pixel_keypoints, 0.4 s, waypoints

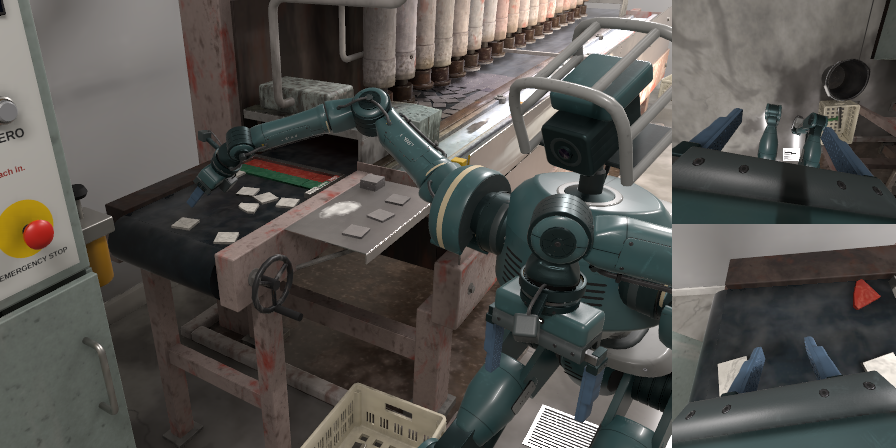R -332 -69 1495, -57 53 63, 42 -47 78, 57. L 241 192 735, 2 90 44, -68 -31 66, 110. Base. Camera 1433, -2 -90 -44

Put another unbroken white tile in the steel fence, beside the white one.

R374428455342490447359470453
